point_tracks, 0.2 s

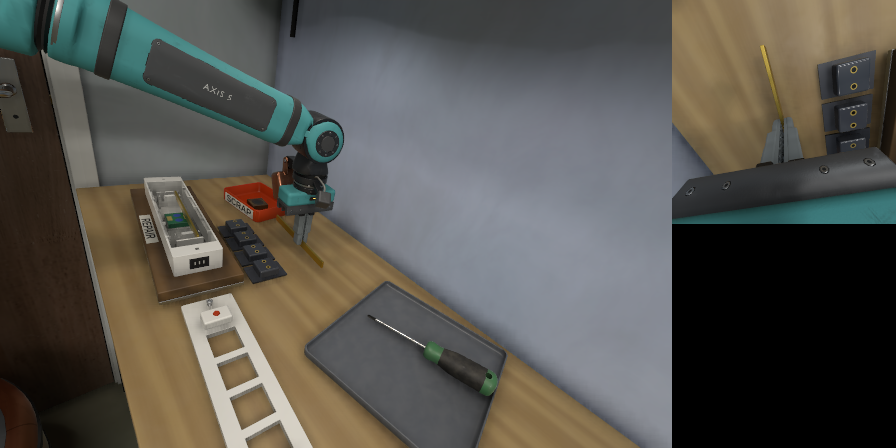R -79 31 672, -19 87 45, -80 13 -58, 3. Camera 389, 19 -87 -45
0: (307.4, 186.8, 0.618)
1: (303.9, 236.0, 0.679)
2: (295.0, 237.6, 0.665)

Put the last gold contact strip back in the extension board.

0: (301.0, 162.4, 0.593)
1: (297.5, 215.8, 0.653)
2: (289.2, 216.9, 0.641)
